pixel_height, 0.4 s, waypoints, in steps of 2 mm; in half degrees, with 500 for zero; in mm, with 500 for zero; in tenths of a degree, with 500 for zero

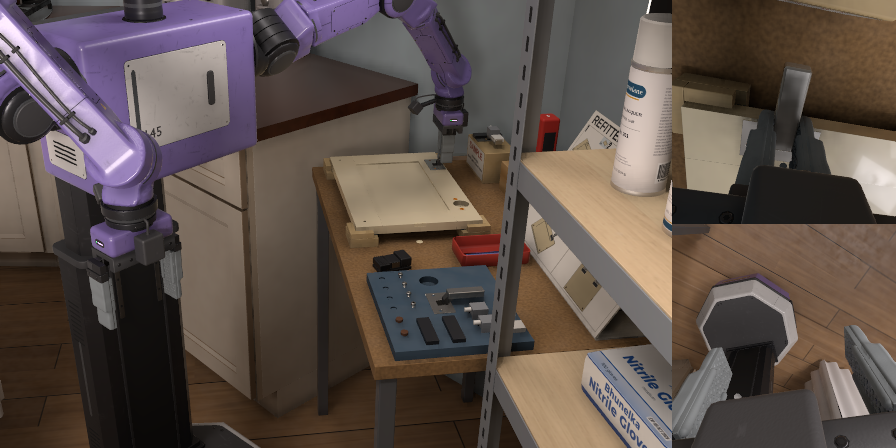R -258 568 915, 0 100 0, -67 0 -74, 94. L 271 705 1819, 0 100 0, 14 0 -99, 17. Base. Camera 1548, 0 44 90, 100 -1 0

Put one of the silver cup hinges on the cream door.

R140301490500499500500 L444155422500499500518 B500500500
